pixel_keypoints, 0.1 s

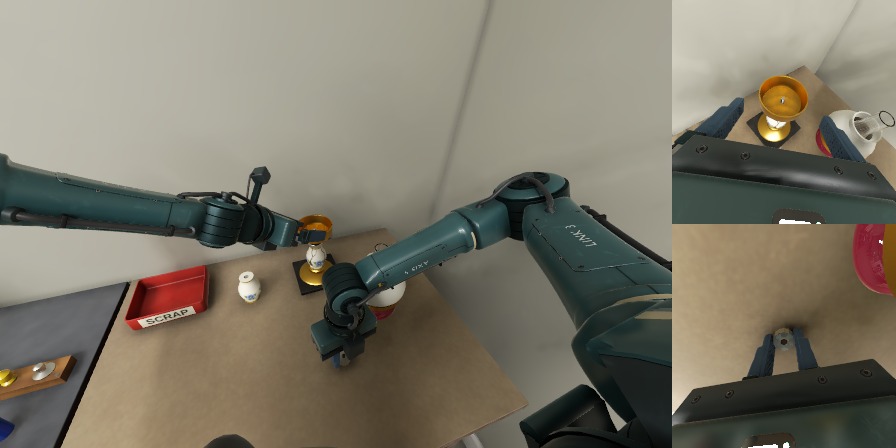R 16 267 505, 1 81 59, 88 -28 37, 27. L -81 6 547, 42 5 91, 86 30 -41, 106. Base. Camera 531, 0 -81 -59

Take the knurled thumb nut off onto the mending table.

R507647507499703510515691502 L425499500
